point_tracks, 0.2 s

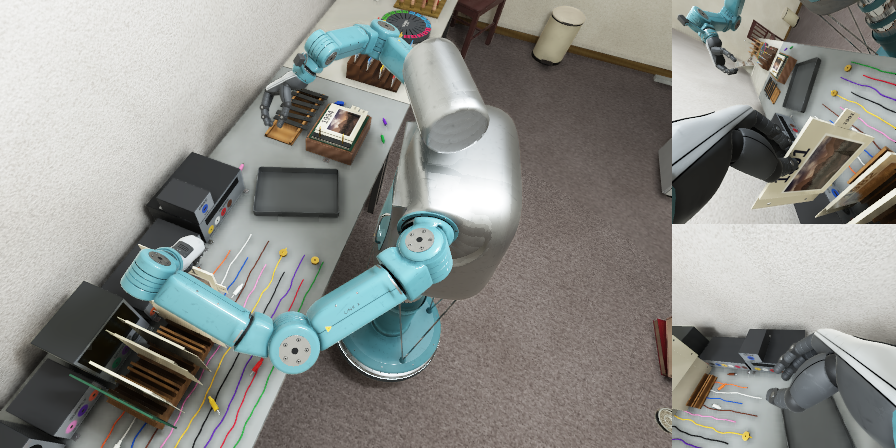R -166 -275 1059, -18 97 17, -85 -24 48, 22, tips 15 28 125, 24 65 125, 6 66 125. L -338 93 893, -36 40 84, -39 76 -53, 1, tips 15 -38 124, 23 -53 125, 6 -53 125. Base. Camera 1110, 5 -55 -83
0: (280.2, 74.7, 1.039)
1: (279.4, 121.6, 1.049)
2: (267.3, 119.8, 1.069)
3: (0.015, 0.028, 0.125)
4: (0.024, 0.065, 0.125)
5: (0.006, 0.066, 0.125)
10: (189.1, 245.3, 0.793)
11: (183.6, 267.7, 0.888)
12: (188.9, 260.4, 0.899)
13: (0.015, -0.038, 0.124)
14: (0.023, -0.053, 0.125)
15: (0.006, -0.053, 0.125)
base: (0.000, 0.000, 0.000)

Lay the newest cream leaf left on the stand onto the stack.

0: (280.3, 74.6, 1.039)
1: (279.5, 121.6, 1.049)
2: (267.4, 119.8, 1.069)
4: (0.024, 0.066, 0.126)
5: (0.006, 0.065, 0.126)
10: (185.1, 229.3, 0.765)
11: (181.7, 255.6, 0.861)
12: (186.7, 248.1, 0.871)
13: (0.017, -0.053, 0.118)
14: (0.022, -0.045, 0.122)
15: (0.006, -0.046, 0.122)
